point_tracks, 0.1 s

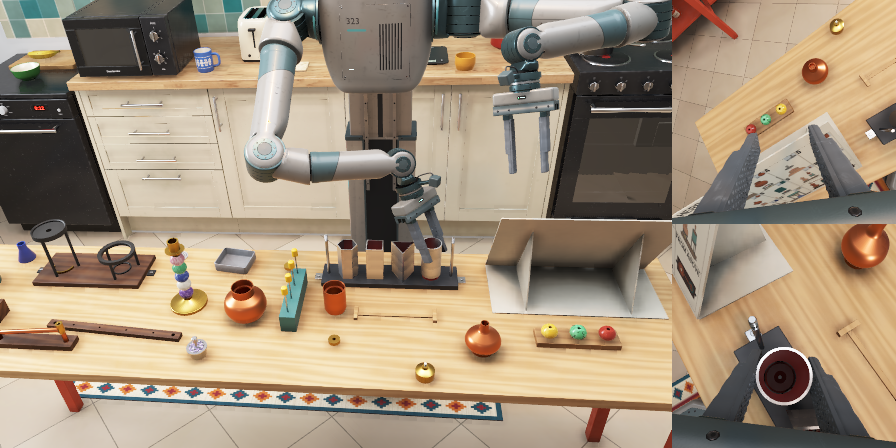R 260 76 1523, 38 90 23, -71 44 -54, 52. L 423 -124 1267, 11 98 18, -82 -1 57, 58. Base. Camera 1049, -6 -82 -57
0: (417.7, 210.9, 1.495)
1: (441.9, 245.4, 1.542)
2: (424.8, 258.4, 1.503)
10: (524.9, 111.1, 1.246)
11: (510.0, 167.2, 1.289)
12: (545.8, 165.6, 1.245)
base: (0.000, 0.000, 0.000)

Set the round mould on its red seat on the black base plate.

0: (417.7, 213.5, 1.500)
1: (440.7, 248.8, 1.545)
2: (426.0, 259.9, 1.511)
10: (524.8, 111.0, 1.246)
11: (509.9, 167.1, 1.289)
12: (545.7, 165.6, 1.245)
